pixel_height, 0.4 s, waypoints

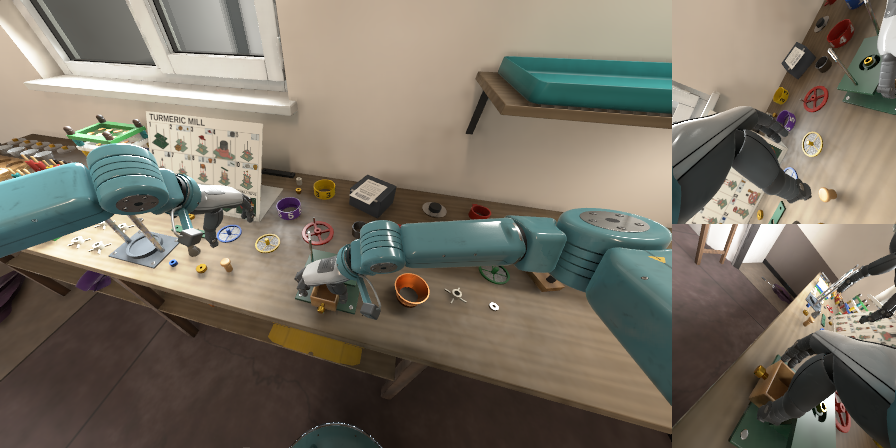R -28 474 247, 2 100 5, -97 1 26, 73, tips 15 3 125, 21 91 125, 4 91 126. L -230 355 342, -18 98 10, -50 0 -87, 77, tips 15 -1 125, 24 -92 126, 7 -92 125. Base. Head 0 45. Camera 521, 0 71 71, 100 0 0

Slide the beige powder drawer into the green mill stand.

R313315046510500497504t500498500i500502500m500502500 L231227167500500500499t500500500i500500500m500500500 B500500500
